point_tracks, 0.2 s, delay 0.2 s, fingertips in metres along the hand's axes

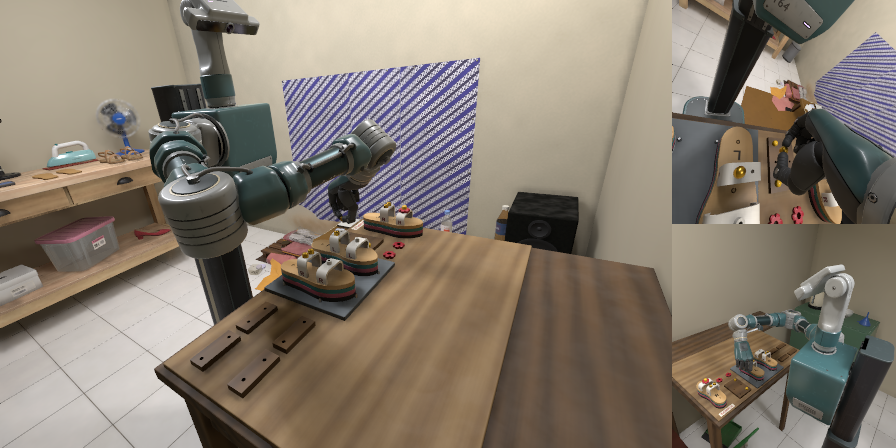R 18 -6 767, 8 89 44, -48 -35 80, 2, tips 17 33 106, 18 57 108, 7 43 67, -10 41 60, -21 40 55. Base. Camera 390, -9 -92 -39
0: (338.8, 171.8, 0.714)
1: (344.8, 222.1, 0.758)
2: (340.2, 218.9, 0.776)
3 thumb: (0.017, 0.033, 0.106)
4 index: (0.018, 0.057, 0.108)
5 middle: (0.007, 0.043, 0.067)
6 ring: (-0.010, 0.041, 0.060)
7 little: (-0.021, 0.040, 0.055)
base: (0.000, 0.000, 0.000)

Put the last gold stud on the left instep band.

0: (335.6, 174.8, 0.662)
1: (342.2, 228.5, 0.706)
2: (336.2, 225.8, 0.720)
3 thumb: (0.017, 0.034, 0.106)
4 index: (0.018, 0.055, 0.107)
5 middle: (0.007, 0.043, 0.068)
6 ring: (-0.010, 0.040, 0.060)
